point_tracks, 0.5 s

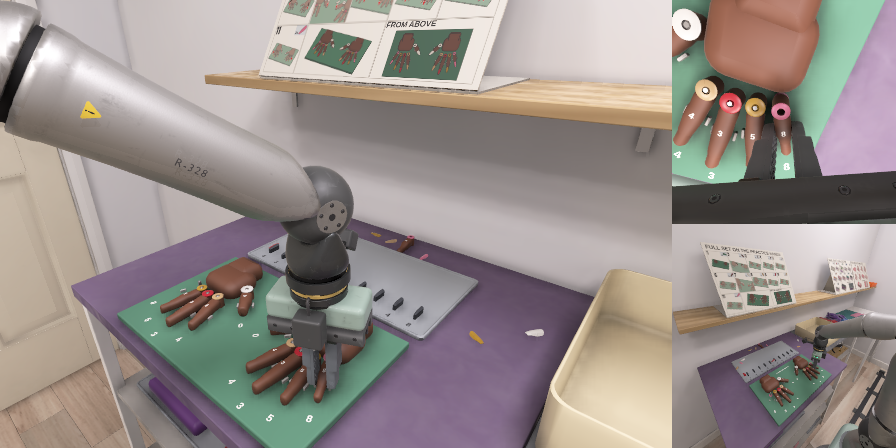R -16 183 505, 2 91 42, 96 10 -27, 14. Base. Camera 414, -2 -91 -42
0: (318.1, 290.7, 0.454)
1: (309.1, 370.2, 0.509)
2: (335.3, 375.7, 0.500)
base: (0.000, 0.000, 0.000)

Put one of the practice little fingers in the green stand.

0: (319.9, 290.1, 0.455)
1: (305.0, 368.9, 0.511)
2: (342.2, 376.3, 0.499)
